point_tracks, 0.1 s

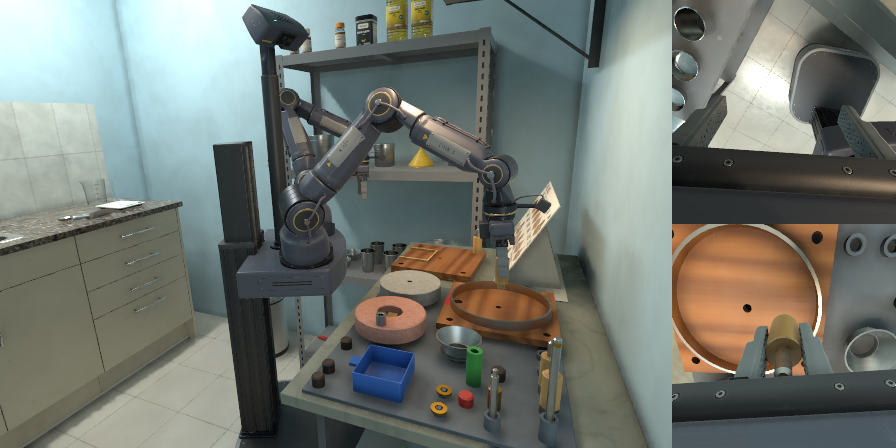R 381 102 901, 14 97 22, -31 25 -92, 29. L 106 -122 1598, 5 97 25, 6 25 -97, 110. Base. Camera 503, -5 -97 -25
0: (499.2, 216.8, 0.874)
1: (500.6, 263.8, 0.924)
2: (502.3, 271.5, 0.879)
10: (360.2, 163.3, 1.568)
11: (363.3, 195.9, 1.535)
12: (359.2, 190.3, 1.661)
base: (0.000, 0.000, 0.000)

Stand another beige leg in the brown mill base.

0: (488.3, 209.3, 0.924)
1: (489.8, 256.2, 0.961)
2: (490.7, 259.0, 0.943)
10: (360.2, 163.4, 1.568)
11: (363.3, 195.9, 1.535)
12: (359.3, 190.4, 1.661)
